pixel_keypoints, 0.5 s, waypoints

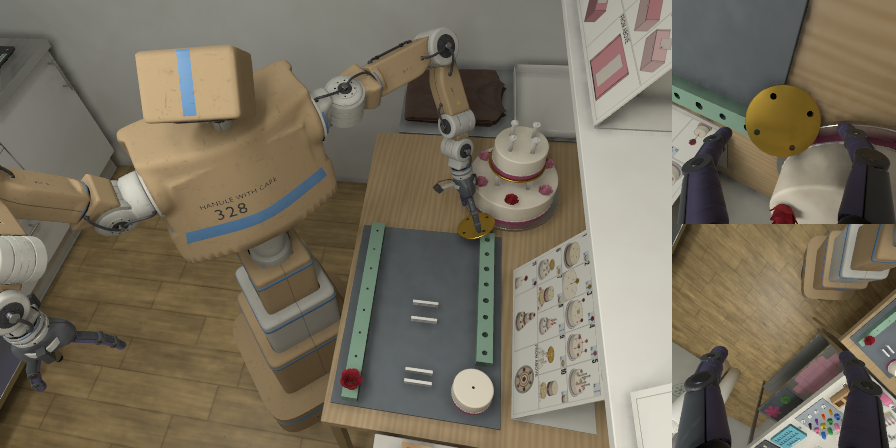R -461 253 916, 11 58 81, 87 -45 20, 126, tips 0 -74 146, 0 74 147. L 402 -28 1516, 31 76 57, -8 -57 82, 124, tips 0 71 146, 0 -70 147. Base. Camera 1322, -11 -58 -81

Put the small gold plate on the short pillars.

R206668500204738500283677500 L630452514629479515645521510t500500500i500500500 B500500500
